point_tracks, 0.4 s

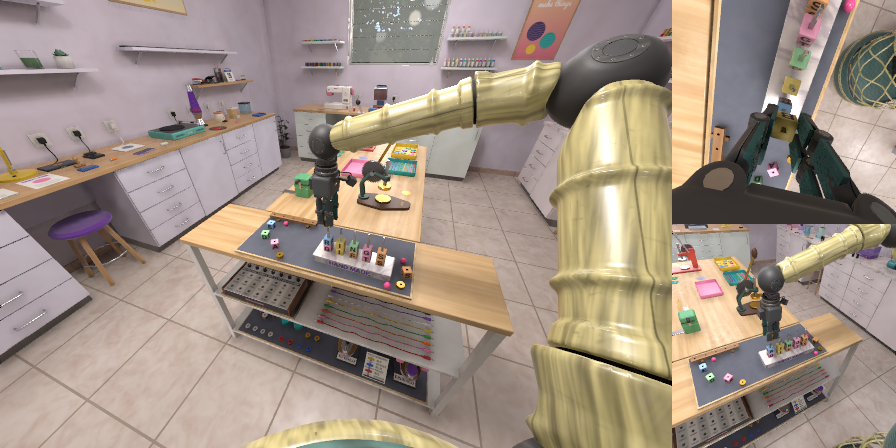R -26 -24 711, 0 81 58, -36 55 -76, 27. Base. Head -12 36. Camera 578, 0 -81 -59
0: (325.6, 180.7, 0.641)
1: (329.5, 211.8, 0.729)
2: (323.8, 219.6, 0.693)
base: (0.000, 0.000, 0.000)
head: (-0.209, 0.627)

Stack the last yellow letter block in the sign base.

0: (326.2, 191.9, 0.663)
1: (328.4, 223.1, 0.740)
2: (326.0, 226.5, 0.725)
